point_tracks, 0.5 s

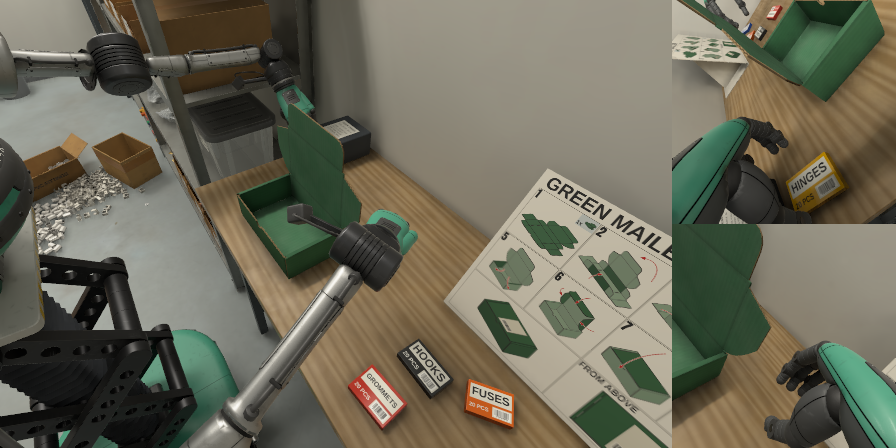R 62 48 597, -6 49 87, 51 -73 45, 38, tips 15 21 124, 21 73 125, 4 73 125, -13 73 122, -27 75 110. L -96 -228 937, 17 61 77, -46 -64 61, 77, tips 15 -1 124, 24 -92 126, 6 -93 125, -10 -40 66, -22 -39 60. Base. Camera 1394, 1 -70 -72
0: (382.9, 215.0, 0.493)
1: (362.8, 263.7, 0.584)
2: (378.2, 238.0, 0.610)
3: (0.015, 0.021, 0.124)
4: (0.021, 0.073, 0.125)
5: (0.004, 0.073, 0.125)
6: (-0.013, 0.073, 0.122)
7: (-0.027, 0.075, 0.110)
10: (287.3, 100.4, 0.845)
11: (292.7, 131.0, 0.967)
12: (306.9, 148.5, 0.908)
13: (0.015, -0.001, 0.124)
14: (0.024, -0.092, 0.126)
15: (0.006, -0.093, 0.125)
16: (-0.010, -0.040, 0.066)
17: (-0.022, -0.039, 0.060)
base: (0.000, 0.000, 0.000)

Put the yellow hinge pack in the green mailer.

0: (382.7, 215.0, 0.493)
1: (362.7, 263.6, 0.584)
2: (378.0, 238.0, 0.610)
3: (0.015, 0.020, 0.124)
10: (287.8, 108.1, 0.858)
11: (293.3, 136.6, 0.981)
12: (307.6, 154.5, 0.923)
13: (0.015, 0.000, 0.124)
14: (0.024, -0.093, 0.126)
16: (-0.010, -0.040, 0.067)
17: (-0.021, -0.039, 0.059)
